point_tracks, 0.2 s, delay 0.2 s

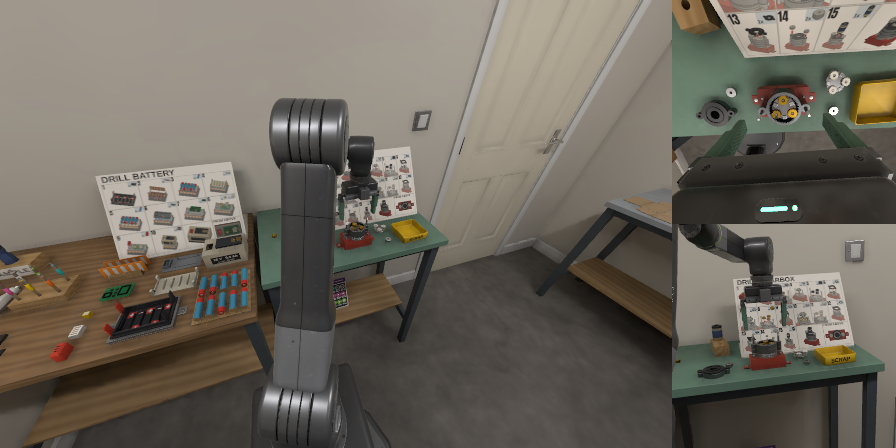R 77 -39 793, 0 81 59, 94 -20 27, 110. Base. Camera 1427, 0 -80 -59
0: (358.8, 180.8, 0.722)
1: (339.6, 215.5, 0.775)
2: (373.1, 208.5, 0.811)
base: (0.000, 0.000, 0.000)

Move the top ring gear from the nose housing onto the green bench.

0: (358.0, 189.6, 0.740)
1: (339.2, 222.8, 0.793)
2: (372.1, 215.7, 0.829)
